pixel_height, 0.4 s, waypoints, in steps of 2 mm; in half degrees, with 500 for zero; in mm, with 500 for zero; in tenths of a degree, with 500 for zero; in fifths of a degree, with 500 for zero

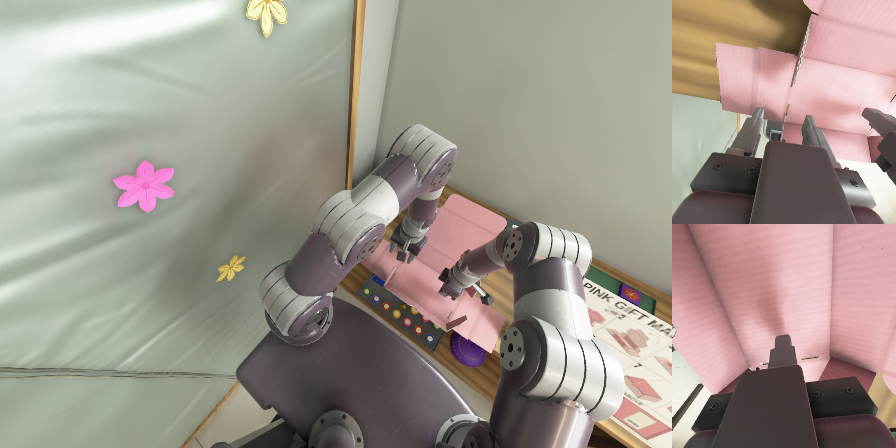R 363 834 278, -1 100 0, 61 1 79, 0. L 220 761 386, -1 100 0, 78 0 -62, 56. Base. Head 39 56. Camera 1632, 0 83 55, 100 0 0

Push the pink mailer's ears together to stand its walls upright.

R455285429500500500546 L398260403500500500500 B500500500
